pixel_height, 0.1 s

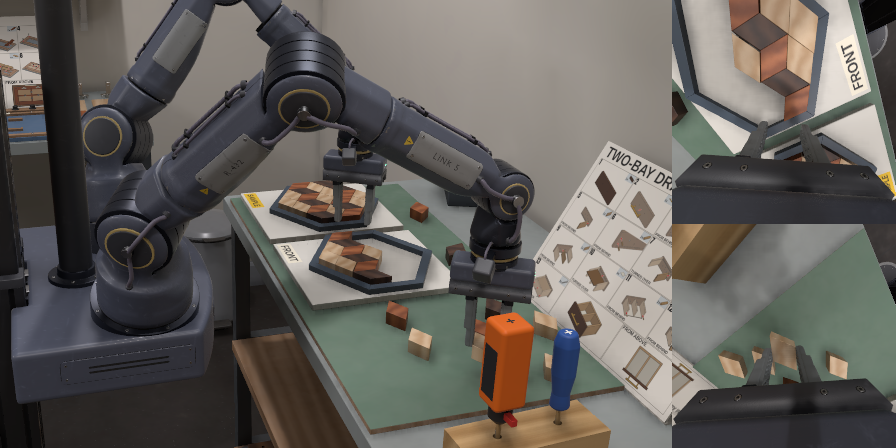R 228 628 1118, 0 100 0, -97 0 24, 33. L 49 634 1584, 0 100 -1, -97 0 25, 46. Base. Camera 707, 1 38 92, 100 -3 0

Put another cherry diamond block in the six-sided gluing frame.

R470317089500499500495 L370208073500504500500 B500500500
